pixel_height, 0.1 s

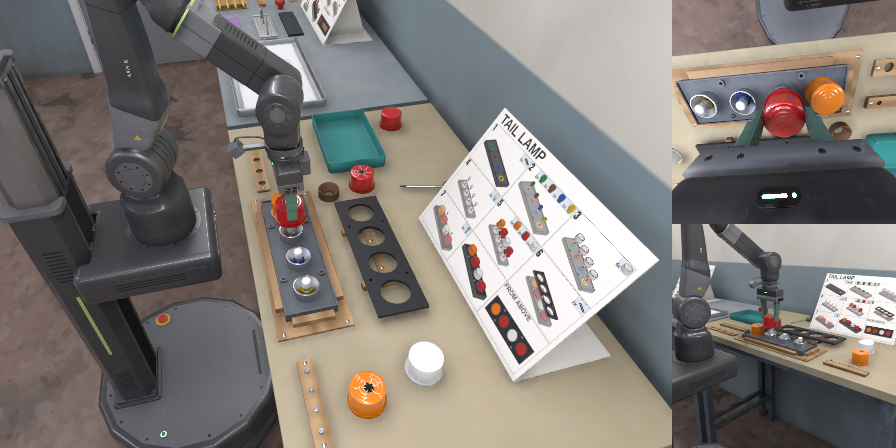R -94 647 744, 1 100 1, -24 0 97, 57. Base. Camera 760, 0 69 73, 100 0 0

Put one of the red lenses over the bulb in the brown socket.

R287206108499500500495 B500500500
